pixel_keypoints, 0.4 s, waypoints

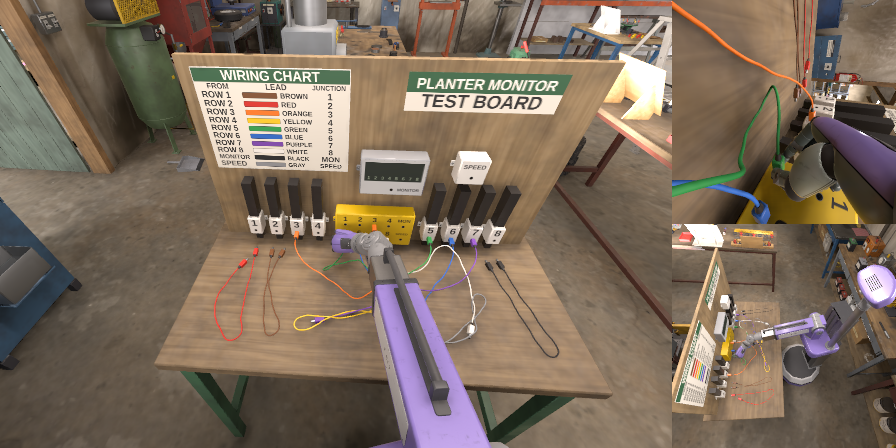R 31 70 1066, 12 -4 99, -99 2 12, 0, tips 16 39 122, 16 62 122, 7 32 70, -8 29 64, -17 31 56. Base. Camera 1692, 0 -74 -67

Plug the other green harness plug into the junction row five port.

R504534504513527502504527504t506536479i507466484m500500500r500500499l501500501 B500500500
